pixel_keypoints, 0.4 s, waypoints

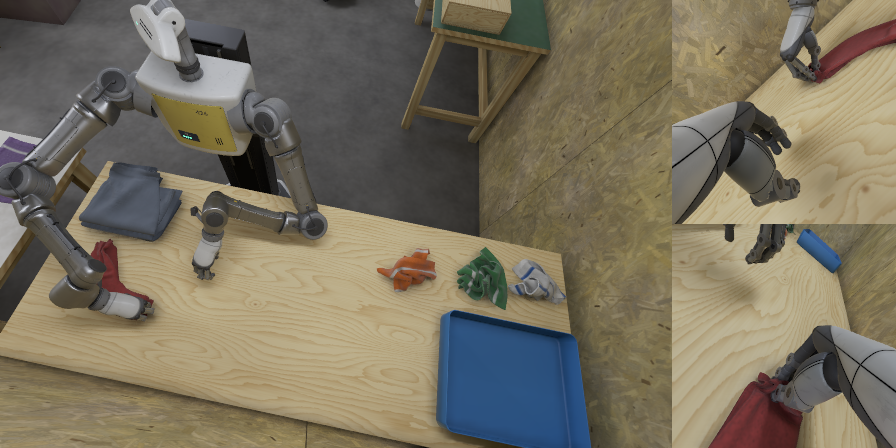R -647 285 1064, -10 41 91, 96 26 -1, 1, tips 17 40 135, 26 56 136, 10 58 136, -12 52 132. L -436 138 1092, -8 42 90, 37 -83 42, 43, tips 14 -21 134, 25 -80 135, 6 -81 135, -11 -81 131. Base. Camera 1150, 8 -42 -90

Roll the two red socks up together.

R279607483301620484304621483t508548472i493472486m496485492r500499500 L364540500t500500500i500500500m500500500r500500500 B500500500
